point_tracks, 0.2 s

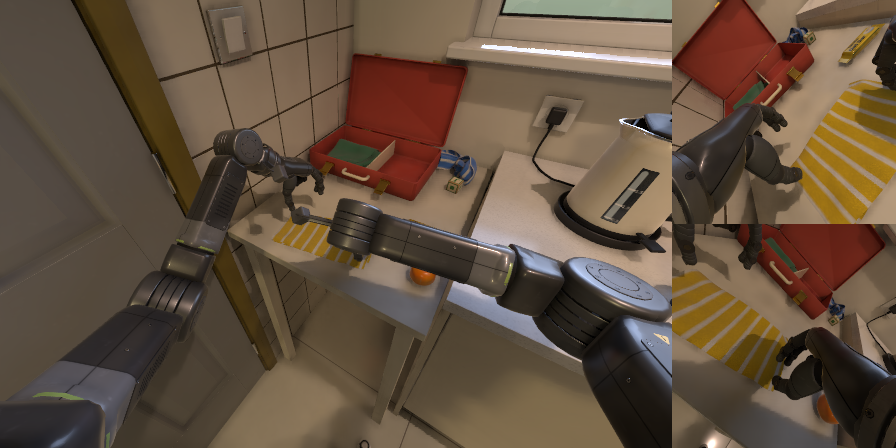R 58 58 615, 5 67 74, 34 -71 62, 23, tips 15 29 124, 24 65 125, 6 67 125, -10 40 66, -21 39 59. L -78 -67 704, 12 67 73, -73 56 -39, 71, tips 15 -4 125, 24 -90 126, 6 -90 125, -9 -40 66, -22 -39 60. Base. Head 13 38. Camera 1336, -2 -73 -68
0: (362.3, 211.3, 0.527)
1: (358.3, 256.4, 0.602)
2: (363.6, 241.9, 0.628)
3: (0.015, 0.029, 0.124)
4: (0.024, 0.065, 0.125)
5: (0.006, 0.067, 0.125)
6: (-0.010, 0.040, 0.066)
7: (-0.021, 0.039, 0.059)
10: (293.8, 157.2, 0.616)
11: (290.2, 206.3, 0.686)
12: (317.9, 187.8, 0.722)
13: (0.015, -0.004, 0.125)
14: (0.024, -0.090, 0.126)
15: (0.006, -0.090, 0.125)
16: (-0.009, -0.040, 0.066)
17: (-0.022, -0.039, 0.060)
base: (0.000, 0.000, 0.000)
head: (0.229, 0.663)

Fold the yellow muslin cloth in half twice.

0: (361.7, 213.1, 0.524)
1: (358.4, 256.4, 0.603)
2: (363.2, 243.0, 0.626)
3: (0.015, 0.033, 0.123)
4: (0.023, 0.064, 0.125)
5: (0.006, 0.065, 0.125)
6: (-0.010, 0.040, 0.065)
10: (298.5, 159.5, 0.615)
11: (292.3, 208.1, 0.686)
12: (323.6, 191.2, 0.717)
13: (0.015, -0.002, 0.124)
14: (0.024, -0.091, 0.125)
15: (0.006, -0.091, 0.125)
16: (-0.009, -0.040, 0.067)
17: (-0.021, -0.039, 0.060)
head: (0.228, 0.666)
